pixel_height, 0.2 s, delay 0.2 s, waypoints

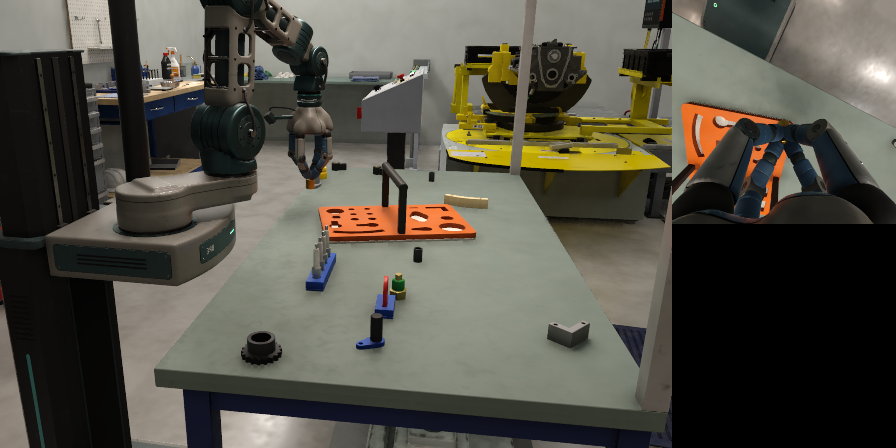R -62 320 1450, 0 100 1, 46 -1 89, 2, tips 0 -11 157, 10 0 157, 0 10 157, -11 0 157. Base. Camera 436, 0 30 95, 100 0 0

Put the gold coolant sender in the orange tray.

R333177111499522500498t500509495i486500491m500485491r516500491 B500500500
